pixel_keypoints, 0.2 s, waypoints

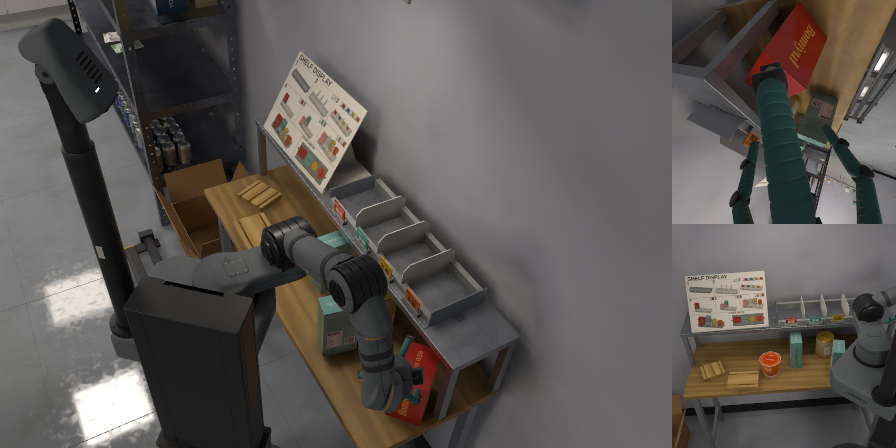R 154 345 1495, 22 6 97, -39 92 3, 128. Base. Camera 1512, 4 -73 -68

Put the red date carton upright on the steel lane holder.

R560755507577690501559773510 B500500500
